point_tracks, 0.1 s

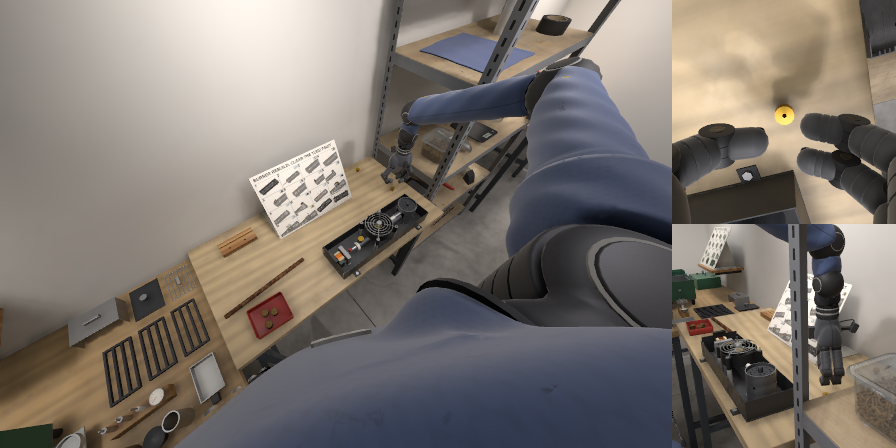R 298 -219 1141, 0 58 82, 95 -24 17, 23, tips 0 -24 159, 15 22 161, -15 21 161. Base. Head -24 55. Camera 1724, 0 -57 -82
0: (399.1, 161.2, 1.043)
1: (389.7, 181.0, 1.138)
2: (397.3, 179.2, 1.145)
3: (0.000, -0.024, 0.159)
4: (0.015, 0.022, 0.161)
5: (-0.015, 0.021, 0.161)
base: (0.000, 0.000, 0.000)
head: (-0.417, 0.957)

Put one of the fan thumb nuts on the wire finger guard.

0: (398.8, 162.1, 1.047)
1: (389.4, 181.7, 1.142)
2: (397.1, 179.9, 1.149)
4: (0.015, 0.021, 0.160)
5: (-0.015, 0.022, 0.161)
